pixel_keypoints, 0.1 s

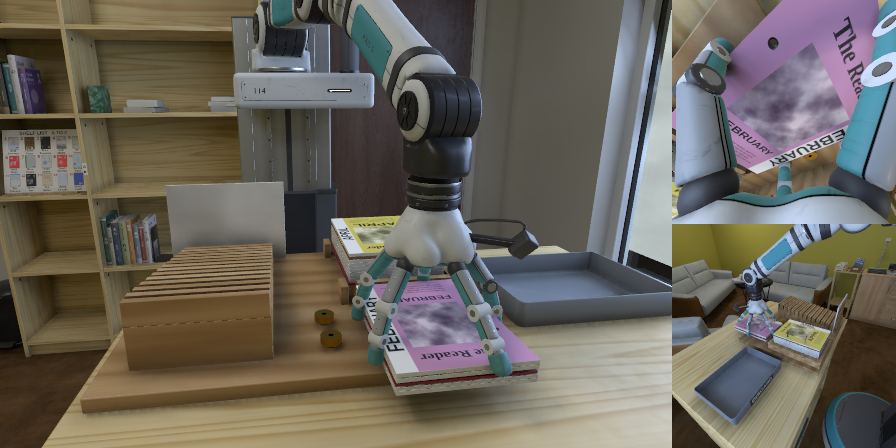R 108 123 525, 0 96 26, -99 4 -14, 158, tips 0 -88 146, 112 -36 129, 49 71 147, -50 71 147, -112 -36 129. Base. Camera 303, -1 -96 -26

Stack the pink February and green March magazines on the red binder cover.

R593509499656643500515658499t500487492i500499500m515513491r485513491l500499500 B500500500
